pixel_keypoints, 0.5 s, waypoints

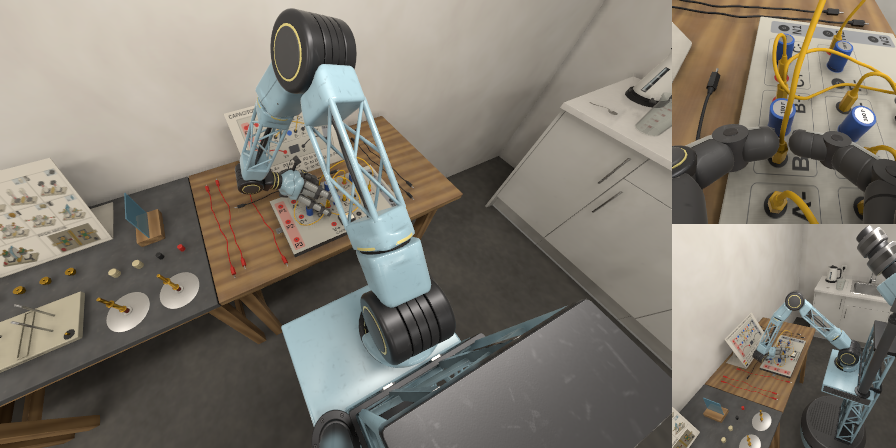R -61 -149 977, 78 -1 62, 45 70 -56, 7, tips 0 -16 158, 30 122 160, 0 14 160, -30 126 156. Base. Camera 789, 0 -56 -83

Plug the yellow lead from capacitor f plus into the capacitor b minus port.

R452434484478434488482444481t500493500i500504496m500506500r500499501 B500500500
